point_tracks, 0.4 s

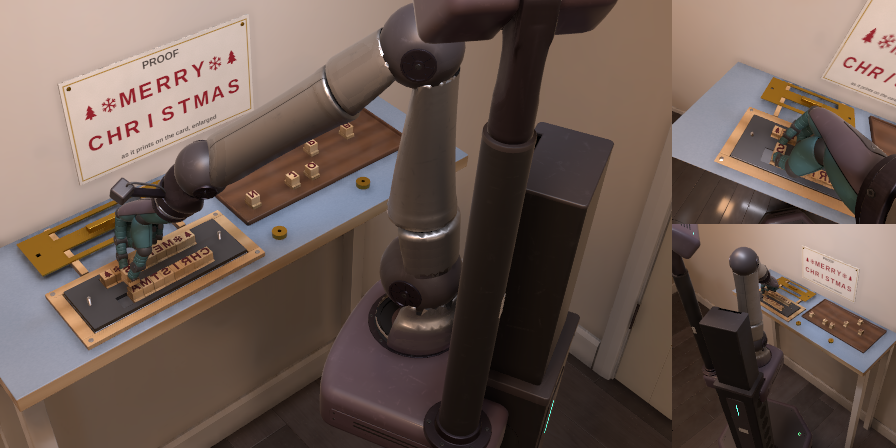R -310 64 1348, -24 90 37, -63 -44 64, 5, tips 15 32 124, 16 60 125, 6 45 63, -10 43 56, -22 42 51. Base. Camera 1013, 2 -75 -66
0: (140.5, 193.1, 1.303)
1: (132.0, 270.0, 1.340)
2: (123.8, 262.2, 1.356)
3: (0.015, 0.032, 0.124)
4: (0.016, 0.060, 0.125)
5: (0.006, 0.045, 0.063)
6: (-0.010, 0.043, 0.056)
7: (-0.022, 0.042, 0.051)
base: (0.000, 0.000, 0.000)

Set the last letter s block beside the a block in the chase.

0: (131.7, 205.2, 1.296)
1: (122.8, 282.0, 1.332)
2: (116.3, 275.8, 1.345)
3: (0.017, 0.047, 0.119)
4: (0.018, 0.046, 0.120)
7: (-0.021, 0.041, 0.051)
